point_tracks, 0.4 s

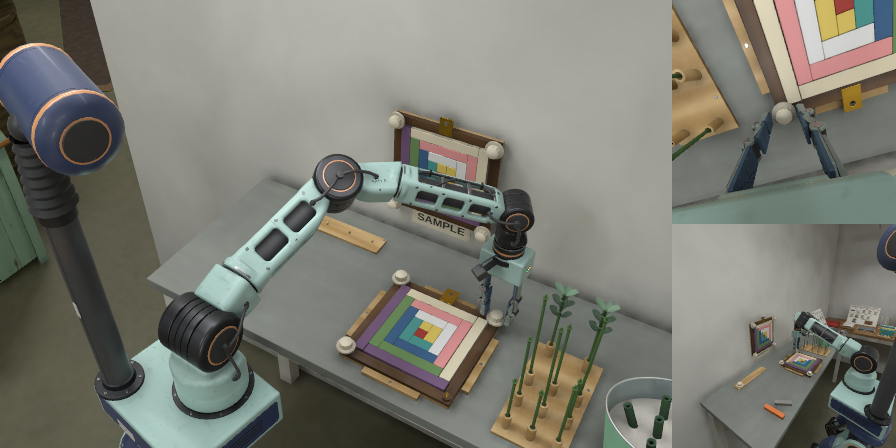R 352 189 1531, 3 76 65, -80 -37 47, 44. Base. Camera 1205, -3 -76 -65
0: (503.6, 270.1, 1.453)
1: (509.9, 316.0, 1.516)
2: (483.3, 303.3, 1.546)
base: (0.000, 0.000, 0.000)

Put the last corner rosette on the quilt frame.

0: (500.9, 256.2, 1.438)
1: (507.5, 302.9, 1.501)
2: (480.5, 290.6, 1.530)
